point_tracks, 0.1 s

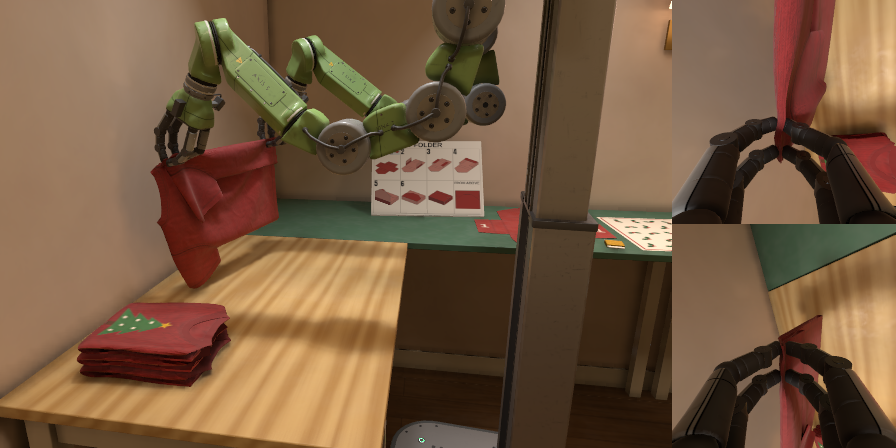R -177 -228 1320, -43 78 45, 79 57 -23, 0, tips 19 -8 146, 18 7 146, -18 7 147, -18 -10 147. L -333 -138 1004, -44 78 45, 79 57 -23, 0, tips 17 3 147, 18 -13 147, -18 -13 147, -18 4 147. Base. Camera 467, -1 -96 -27
0: (287.2, 100.2, 1.267)
1: (267.3, 137.7, 1.323)
2: (272.9, 141.5, 1.318)
3: (0.019, -0.008, 0.146)
4: (0.018, 0.007, 0.146)
5: (-0.018, 0.007, 0.147)
6: (-0.018, -0.010, 0.147)
10: (192.3, 105.5, 0.950)
11: (178.2, 159.4, 1.002)
12: (171.1, 154.1, 1.006)
13: (0.017, 0.003, 0.147)
14: (0.018, -0.013, 0.147)
15: (-0.018, -0.013, 0.147)
16: (-0.018, 0.004, 0.147)
base: (0.000, 0.000, 0.000)

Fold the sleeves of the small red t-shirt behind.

0: (280.8, 97.5, 1.278)
1: (260.2, 134.7, 1.329)
2: (265.9, 138.5, 1.326)
3: (0.018, 0.018, 0.130)
4: (0.018, -0.029, 0.122)
5: (-0.018, -0.031, 0.120)
6: (-0.018, 0.028, 0.122)
10: (194.9, 101.9, 0.951)
11: (179.0, 156.1, 0.999)
12: (171.6, 150.7, 1.003)
13: (0.019, -0.024, 0.129)
14: (0.018, 0.026, 0.123)
15: (-0.018, 0.026, 0.122)
16: (-0.018, -0.033, 0.119)
